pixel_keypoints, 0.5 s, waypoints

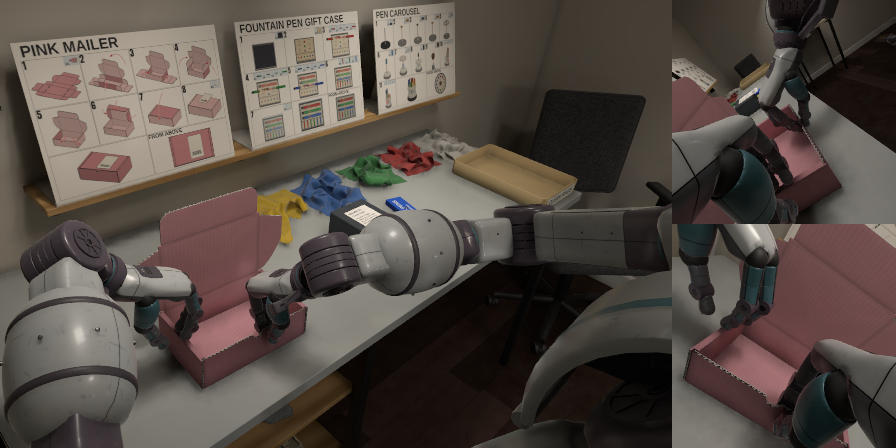R -126 201 1005, -11 83 54, -67 -46 58, 0, tips 20 47 153, 28 63 154, 7 64 155. L -280 189 927, -3 80 60, -73 39 -56, 20, tips 21 -38 152, 30 -77 153, 6 -79 154. Base. Camera 763, 10 -85 -52

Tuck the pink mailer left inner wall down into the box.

R434590504436669502428658505t504529488i501479491m500489495 L326602515326686512349667515t500502501i499494503m500500500 B500500500
